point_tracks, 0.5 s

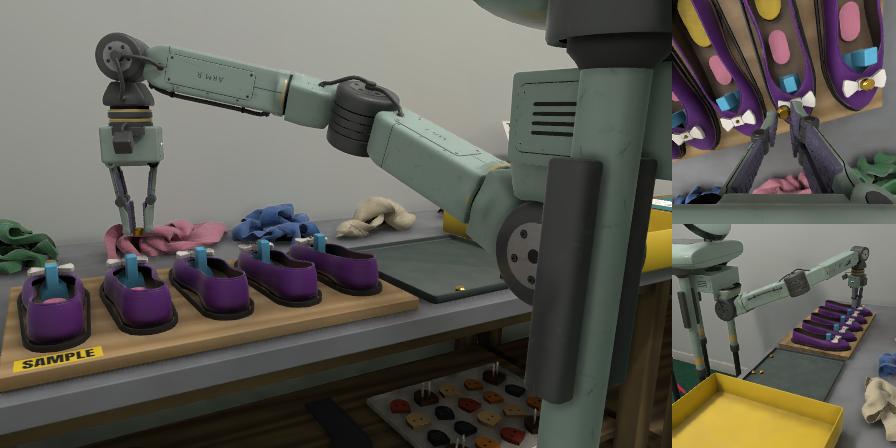R -311 -4 848, 0 98 20, -98 4 -18, 15. Base. Camera 1131, 1 -98 -21
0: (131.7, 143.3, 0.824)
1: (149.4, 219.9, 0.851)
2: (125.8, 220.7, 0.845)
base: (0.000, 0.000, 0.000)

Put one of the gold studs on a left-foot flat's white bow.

0: (120.9, 156.4, 0.834)
1: (136.4, 231.7, 0.861)
2: (116.6, 232.3, 0.856)
